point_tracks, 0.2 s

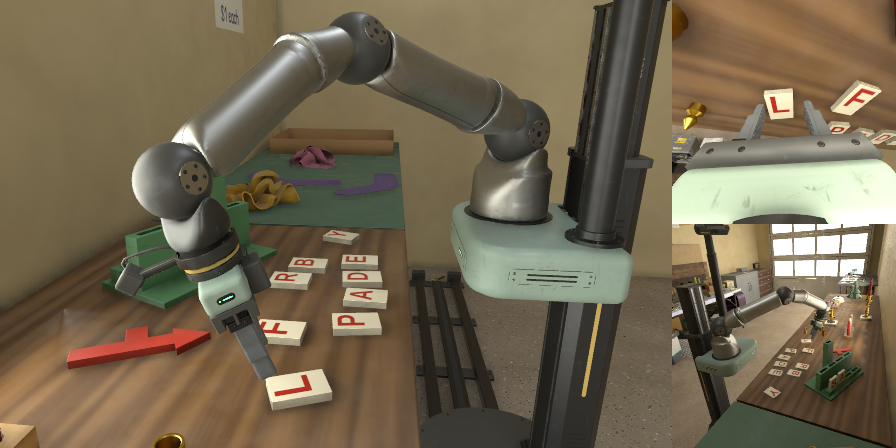R -89 150 581, 33 86 37, -28 -29 92, 55. Base. Camera 374, 0 -96 -30
0: (216.0, 265.5, 0.536)
1: (264.0, 368.6, 0.547)
2: (255.2, 335.0, 0.616)
base: (0.000, 0.000, 0.000)

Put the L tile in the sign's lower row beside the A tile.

0: (227.1, 275.1, 0.535)
1: (275.4, 378.2, 0.545)
2: (265.4, 343.6, 0.614)
